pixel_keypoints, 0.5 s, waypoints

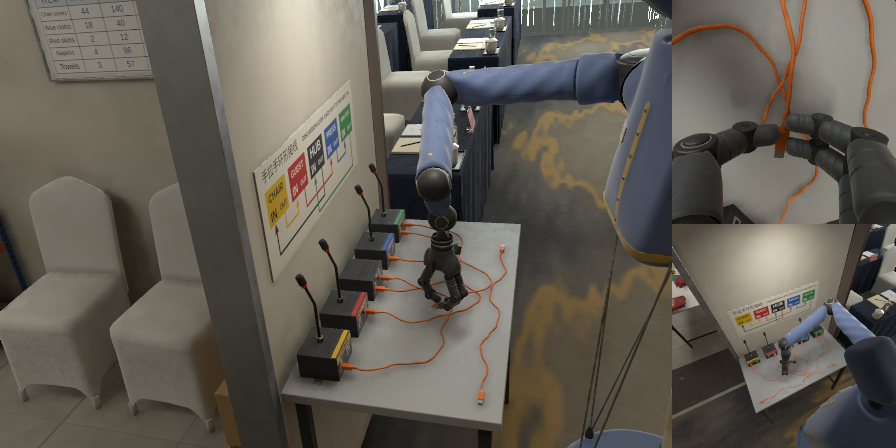R 297 225 1751, 6 92 39, 67 25 -69, 5, tips 0 -16 159, 15 11 160, -15 12 161. Base. Camera 1085, -10 -89 -45

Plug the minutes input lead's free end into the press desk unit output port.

R588515594586565592588569594t500517489i500487492m500483491 B500500500
